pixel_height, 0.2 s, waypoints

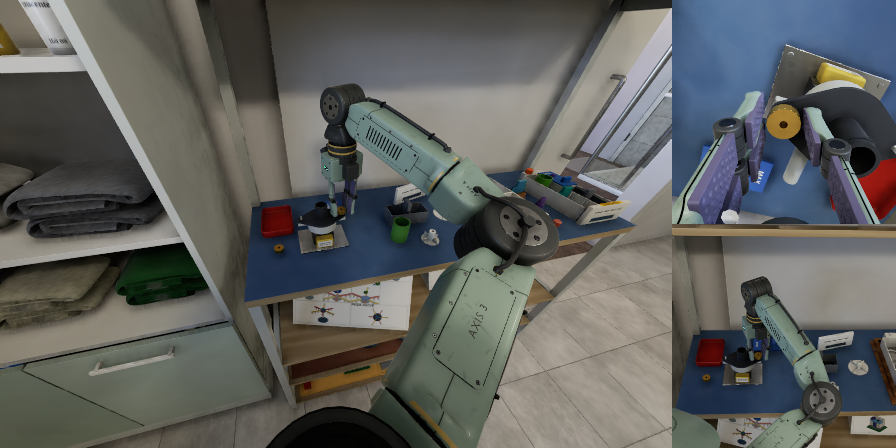R 13 348 504, 0 100 0, -86 0 -52, 31. Camera 451, 0 63 78, 100 0 0

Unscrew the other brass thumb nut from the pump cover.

R340206103500605500500
